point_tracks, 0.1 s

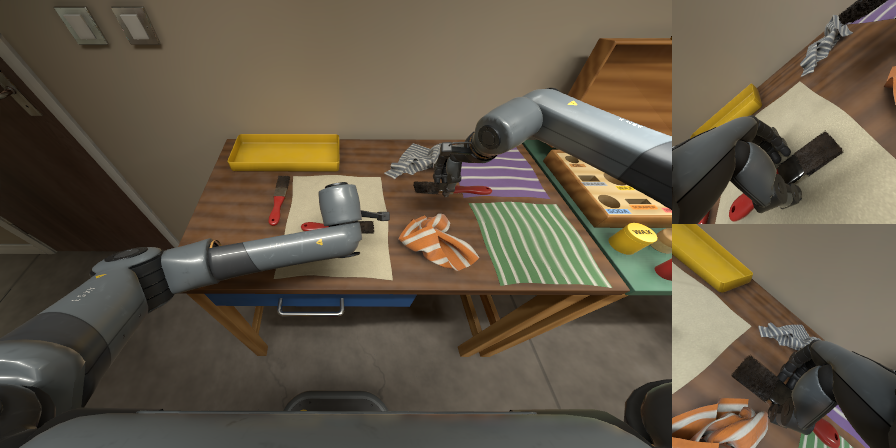R 271 -98 646, 0 72 70, 0 -70 72, 30, tips 17 22 123, 26 69 124, 6 69 125, -14 65 121. L 23 0 692, 0 62 79, 1 79 -62, 42, tips 17 -16 124, 26 -74 125, 6 -75 125, -15 -69 121. Base. Head 0 52. Camera 1416, 0 -62 -79
0: (458.7, 139.0, 0.563)
1: (445.9, 190.2, 0.628)
2: (439.9, 178.4, 0.664)
3: (0.017, 0.022, 0.123)
4: (0.026, 0.069, 0.124)
5: (0.006, 0.069, 0.125)
6: (-0.014, 0.065, 0.121)
10: (344.9, 191.1, 0.598)
11: (343.9, 232.1, 0.674)
12: (343.3, 214.1, 0.711)
13: (0.017, -0.016, 0.124)
14: (0.026, -0.074, 0.125)
15: (0.006, -0.075, 0.125)
16: (-0.015, -0.069, 0.121)
base: (0.000, 0.000, 0.000)
head: (0.002, 0.907)

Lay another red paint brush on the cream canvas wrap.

0: (458.6, 138.9, 0.562)
1: (445.0, 188.3, 0.633)
2: (440.7, 180.0, 0.659)
3: (0.019, 0.037, 0.120)
4: (0.025, 0.060, 0.122)
5: (0.006, 0.064, 0.123)
10: (344.8, 191.1, 0.598)
11: (343.9, 233.2, 0.672)
12: (343.2, 213.2, 0.713)
13: (0.017, -0.015, 0.124)
14: (0.027, -0.078, 0.125)
15: (0.006, -0.079, 0.125)
16: (-0.016, -0.079, 0.121)
head: (0.004, 0.906)
